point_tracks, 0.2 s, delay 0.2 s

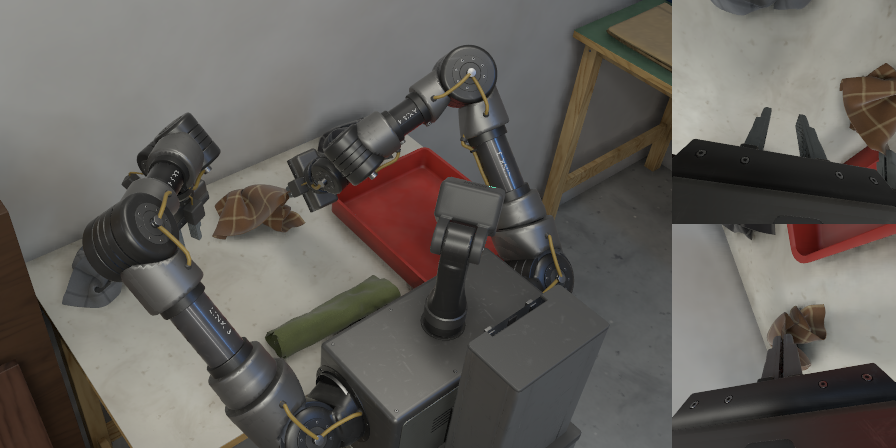R -86 -69 1682, -43 16 89, 42 91 4, 2. L -273 32 1523, 4 68 73, 50 -65 57, 35. Base. Camera 1212, 3 -72 -69
0: (316.9, 176.8, 1.575)
1: (290.5, 184.1, 1.681)
2: (295.1, 194.0, 1.682)
10: (175.1, 194.3, 1.435)
11: (196.1, 230.3, 1.539)
12: (178.0, 250.2, 1.507)
base: (0.000, 0.000, 0.000)

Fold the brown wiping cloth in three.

0: (317.7, 157.2, 1.544)
1: (293.7, 172.5, 1.651)
2: (298.5, 181.5, 1.650)
10: (163.1, 193.8, 1.417)
11: (188.9, 221.6, 1.529)
12: (177.1, 250.3, 1.491)
